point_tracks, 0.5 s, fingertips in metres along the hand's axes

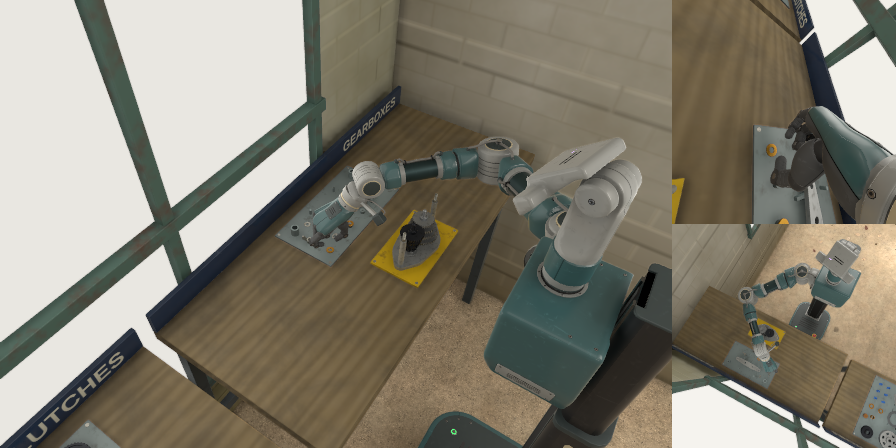R -19 52 1404, -6 60 80, -90 31 -29, 17, tips 17 24 107, 17 69 108, 6 43 74, -10 40 66, -22 40 59. Base. Camera 1091, 0 -68 -73
0: (329.9, 215.0, 1.308)
1: (334.1, 240.1, 1.410)
2: (321.4, 244.6, 1.399)
3 thumb: (0.017, 0.024, 0.107)
4 index: (0.017, 0.069, 0.108)
5 middle: (0.006, 0.043, 0.074)
6 ring: (-0.010, 0.040, 0.066)
7 little: (-0.022, 0.040, 0.059)
base: (0.000, 0.000, 0.000)

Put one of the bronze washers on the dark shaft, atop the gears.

0: (330.1, 220.5, 1.322)
1: (334.2, 245.0, 1.424)
2: (321.7, 249.5, 1.413)
5 middle: (0.006, 0.044, 0.074)
6 ring: (-0.010, 0.040, 0.065)
7 little: (-0.021, 0.039, 0.058)
